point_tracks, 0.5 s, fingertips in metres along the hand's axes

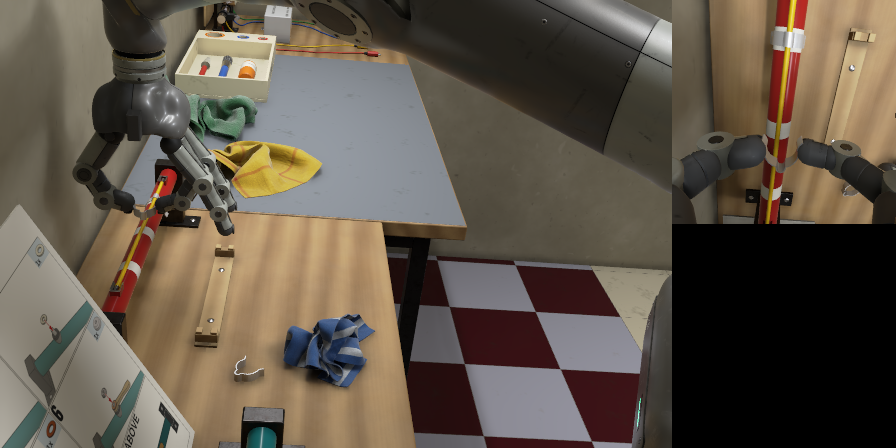R -241 -19 943, -8 87 48, 99 3 11, 24, tips 0 -27 158, 30 102 173, 0 21 160, -30 101 174. Base. Camera 586, 9 -87 -48
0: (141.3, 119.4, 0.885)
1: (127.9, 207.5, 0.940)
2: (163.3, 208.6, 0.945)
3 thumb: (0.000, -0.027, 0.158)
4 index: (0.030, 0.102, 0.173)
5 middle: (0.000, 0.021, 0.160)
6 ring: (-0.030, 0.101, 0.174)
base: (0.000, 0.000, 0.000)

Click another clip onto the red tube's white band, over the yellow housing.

0: (140.7, 139.2, 0.896)
1: (133.0, 224.6, 0.954)
2: (156.0, 226.1, 0.956)
3 thumb: (0.000, -0.024, 0.157)
5 middle: (0.000, 0.017, 0.158)
